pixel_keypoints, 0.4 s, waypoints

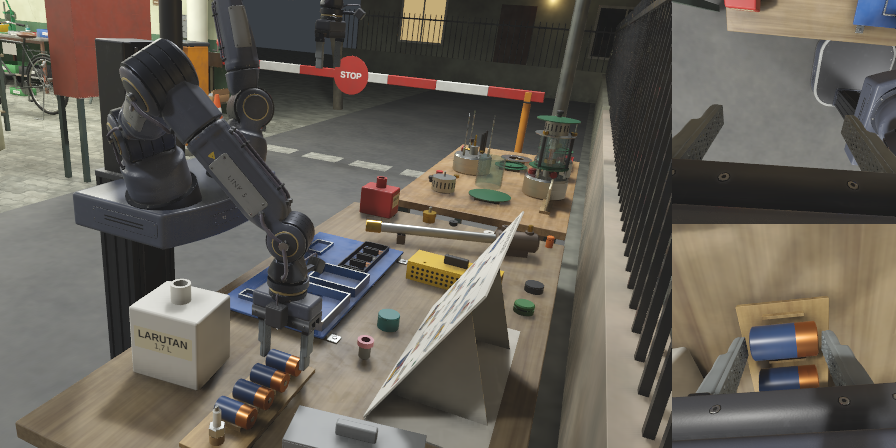R -90 229 957, -8 94 34, 90 21 -38, 68. L -22 -478 1633, -7 93 35, -42 29 -86, 110. Base. Camera 592, 7 -94 -35

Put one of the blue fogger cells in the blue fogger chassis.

R451602500430684497465703503 L494196500482261500501259500 B500500500
